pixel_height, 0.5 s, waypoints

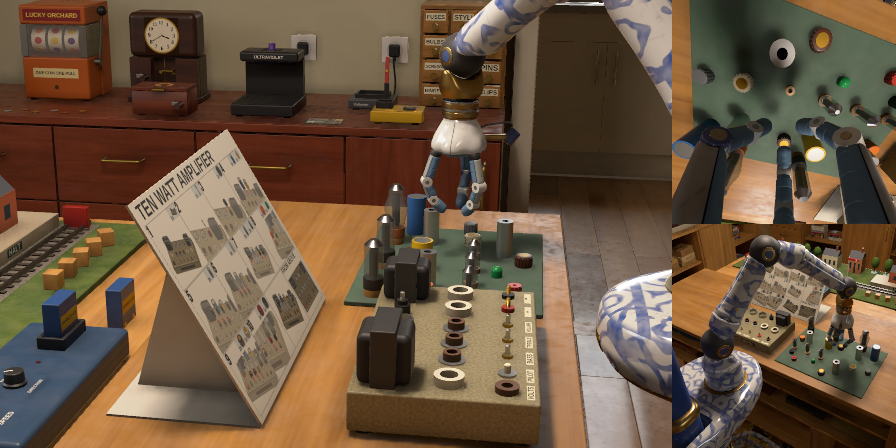R 204 490 1702, 0 100 0, -40 -1 -91, 33, tips 0 -24 146, 21 12 147, -21 12 146. Base. Camera 594, 0 30 96, 100 0 0

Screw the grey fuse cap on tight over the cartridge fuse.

R469205062501471500501t500500500i500500500m500500500 B500500500
